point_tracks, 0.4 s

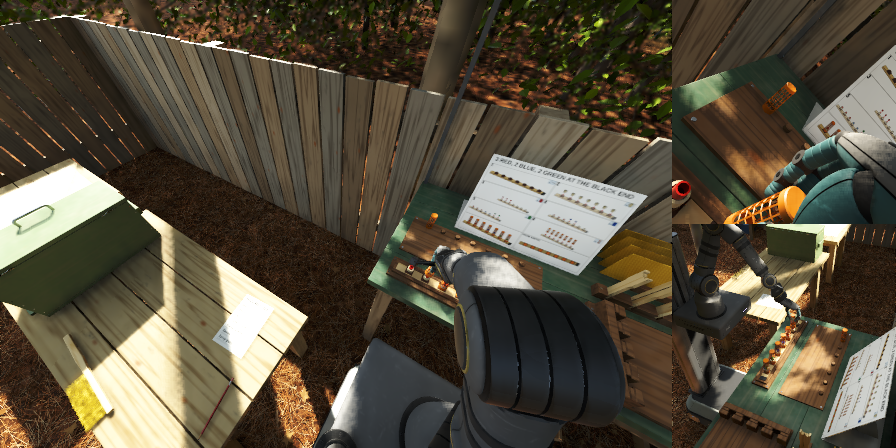R 301 128 687, 2 61 79, 52 -68 51, 17, tips 13 24 104, 20 53 105, 5 54 105. Base. Camera 725, 0 -64 -77
0: (448.4, 243.8, 0.592)
1: (431.5, 269.5, 0.677)
2: (435.0, 260.2, 0.696)
3: (0.013, 0.024, 0.104)
4: (0.020, 0.053, 0.105)
5: (0.005, 0.054, 0.105)
base: (0.000, 0.000, 0.000)

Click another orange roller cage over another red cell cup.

0: (447.4, 245.5, 0.594)
1: (431.5, 269.1, 0.683)
2: (433.6, 263.5, 0.695)
3: (0.015, 0.042, 0.098)
4: (0.018, 0.044, 0.102)
5: (0.005, 0.045, 0.101)
